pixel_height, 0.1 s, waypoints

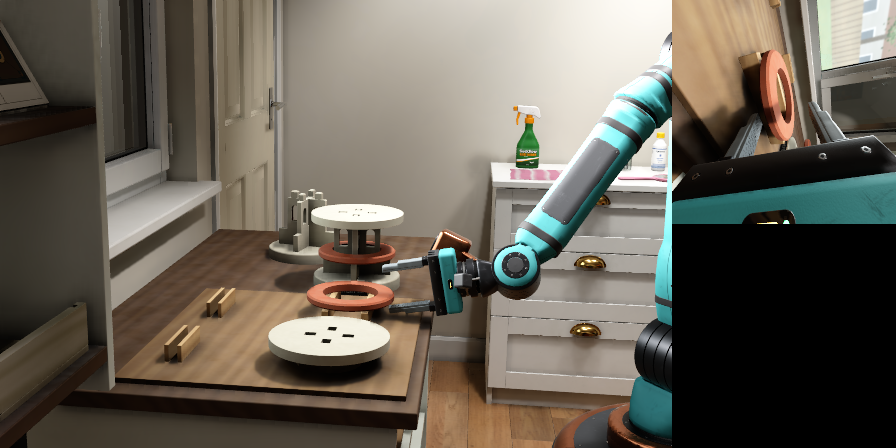R 106 453 1587, -97 18 15, -18 -98 2, 66. Camera 515, 0 21 98, 100 -1 0

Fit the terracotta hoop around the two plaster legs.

R385287062500499500500
